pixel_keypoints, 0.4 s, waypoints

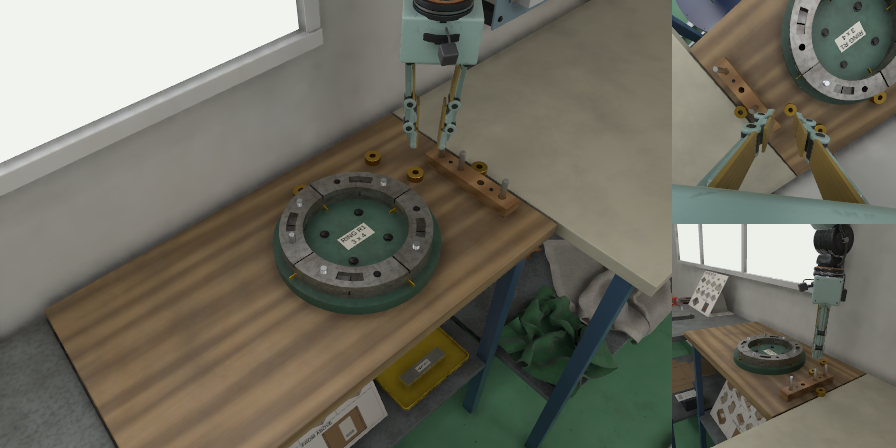R 166 -164 1020, 3 68 73, -99 -6 9, 36. Base. Camera 1585, -5 -67 -74

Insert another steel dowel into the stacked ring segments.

R614267524622352522592351523 B500500500
